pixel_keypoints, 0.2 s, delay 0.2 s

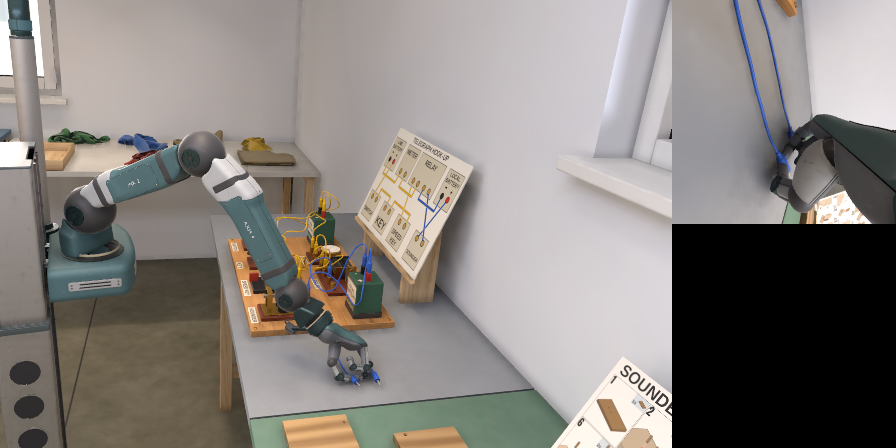R 41 346 1301, 17 95 -26, 94 -7 34, 0, tips 16 35 106, 19 58 108, 6 44 67. Base. Camera 755, 7 -94 -33

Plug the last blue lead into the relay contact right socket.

R508648497512732496524729498t503508496i501492496m500500496 B500500500
